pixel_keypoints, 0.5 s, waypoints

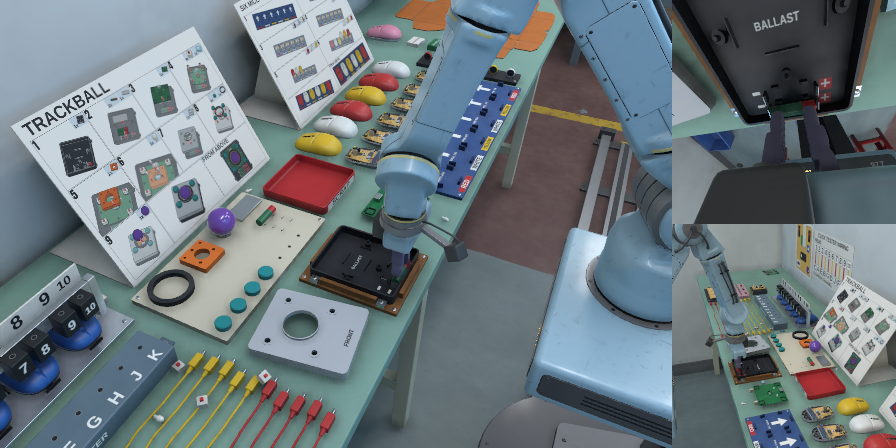R 100 67 902, 0 76 65, 44 -58 69, 20. Camera 680, 0 -76 -65

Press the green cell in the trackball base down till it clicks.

R567477502557575502565552502
